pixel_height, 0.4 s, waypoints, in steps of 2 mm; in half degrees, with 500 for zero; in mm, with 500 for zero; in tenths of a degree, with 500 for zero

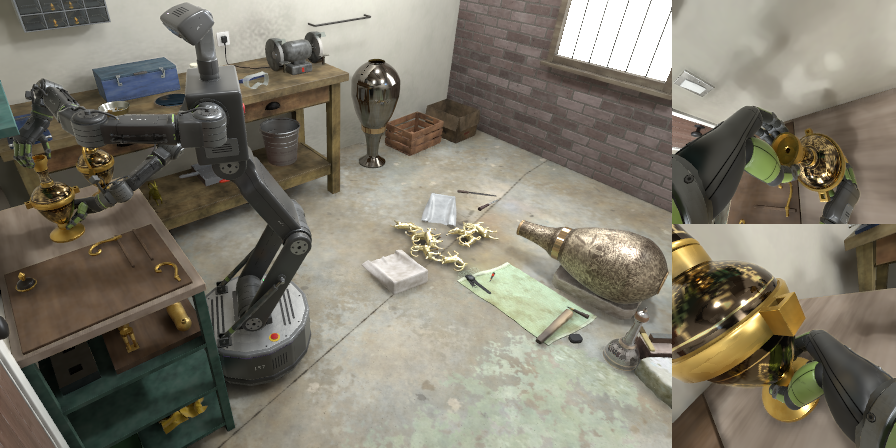R -965 945 1343, -49 45 -74, -83 0 55, 34, tips 16 20 124, 25 68 125, 8 69 124, -10 43 56, -22 42 51. L -966 690 1340, 0 100 0, 56 0 83, 51, tips 15 -13 124, 21 -79 126, 4 -79 125, -12 -77 121, -28 -79 109. Base. Camera 1785, 0 58 82, 100 0 0

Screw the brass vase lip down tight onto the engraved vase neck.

R064224417501500499485t503543482i496478493m498479490r500500500l500500500 L036158548500562500482t502471494i499516497m500508498r500505500l500503500 B500500500
